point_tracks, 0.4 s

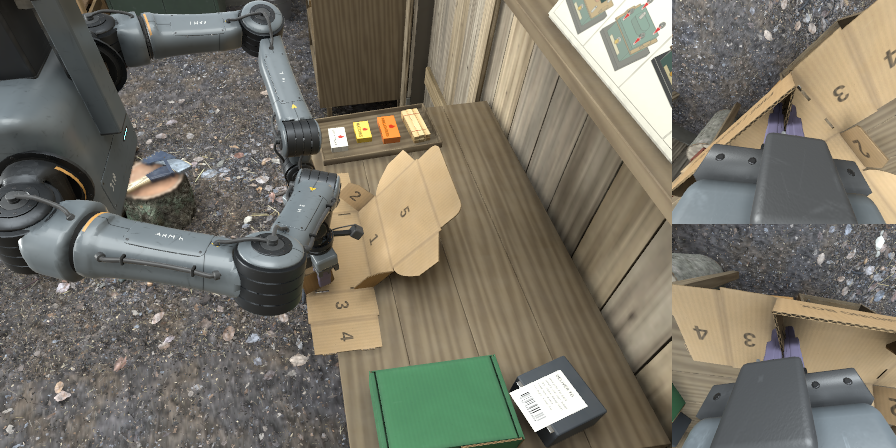R -30 126 1139, 7 67 74, -44 -64 62, 6. L -68 -10 1258, 9 58 81, 70 -62 36, 6. Base. Camera 989, -5 -65 -76
0: (317.1, 244.2, 1.051)
1: (324.5, 281.3, 1.131)
2: (319.6, 273.1, 1.148)
10: (301.9, 189.3, 1.160)
11: (312.1, 215.8, 1.262)
12: (304.7, 222.1, 1.253)
base: (0.000, 0.000, 0.000)

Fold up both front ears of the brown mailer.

0: (310.1, 239.0, 1.063)
1: (320.0, 274.9, 1.145)
2: (313.4, 270.9, 1.155)
10: (307.6, 181.8, 1.174)
11: (314.0, 210.2, 1.274)
12: (311.1, 216.0, 1.263)
